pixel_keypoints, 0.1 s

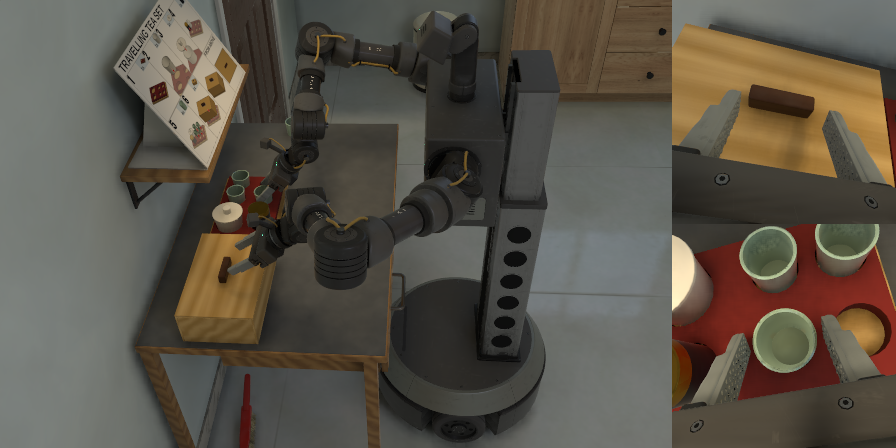R -207 -96 1978, -59 54 60, 10 -68 72, 63. L -235 80 1654, -78 40 48, 10 -68 72, 72. Base. Camera 2083, -6 -73 -68

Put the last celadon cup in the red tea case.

R452405494427456494431428494 L438519500 B500500500
